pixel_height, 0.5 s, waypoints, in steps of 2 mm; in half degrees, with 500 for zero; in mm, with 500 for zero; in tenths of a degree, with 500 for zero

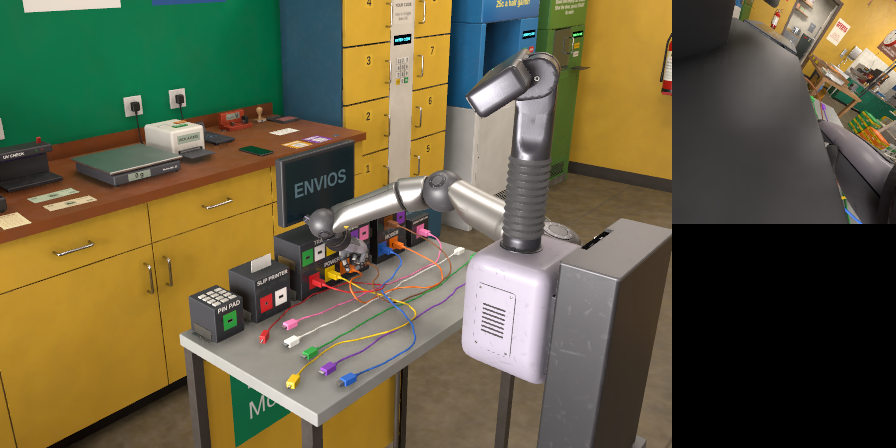R 31 715 1550, -9 95 30, 90 -5 44, 10, tips 7 30 104, 20 52 106, 3 52 106, -9 36 47. Base. Camera 1617, 0 36 93, 100 1 0

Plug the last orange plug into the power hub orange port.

R352265451504480505490t507517494i498488496m501488495r500500500 B500500500
